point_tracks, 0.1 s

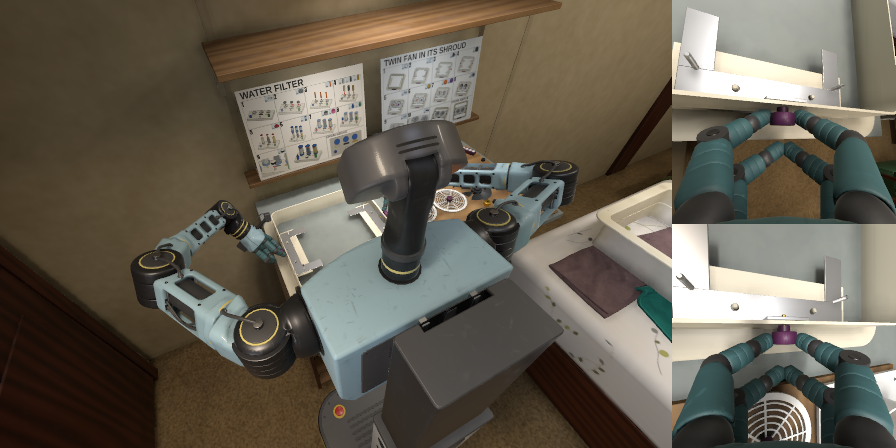R 195 -40 1114, -43 51 75, -39 -85 35, 19, tips 19 -17 130, 19 18 130, -19 6 127, -19 -6 127. L -188 102 1012, 64 58 50, 36 35 -87, 19, tips 18 16 130, 19 -19 131, -19 -6 127, -19 6 126. Base. Camera 828, -6 -69 -72
0: (410.8, 192.1, 1.024)
1: (392.7, 216.5, 1.107)
2: (387.7, 207.2, 1.121)
3: (0.019, -0.017, 0.130)
4: (0.019, 0.018, 0.130)
5: (-0.019, 0.006, 0.127)
6: (-0.019, -0.006, 0.127)
10: (247.1, 233.8, 0.952)
11: (277.6, 257.5, 0.995)
12: (275.2, 252.1, 1.029)
13: (0.018, 0.016, 0.130)
14: (0.019, -0.019, 0.131)
15: (-0.019, -0.006, 0.127)
16: (-0.019, 0.006, 0.126)
base: (0.000, 0.000, 0.000)

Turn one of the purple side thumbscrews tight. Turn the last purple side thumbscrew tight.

0: (402.1, 181.3, 1.051)
1: (391.8, 213.6, 1.102)
2: (388.2, 209.9, 1.120)
3: (0.019, -0.004, 0.126)
4: (0.019, -0.001, 0.122)
5: (-0.019, -0.003, 0.122)
6: (-0.019, 0.003, 0.123)
10: (250.4, 242.3, 0.914)
11: (277.8, 256.6, 1.003)
12: (275.5, 250.7, 1.017)
13: (0.018, 0.004, 0.126)
14: (0.019, 0.003, 0.122)
15: (-0.019, 0.003, 0.123)
16: (-0.019, -0.003, 0.123)
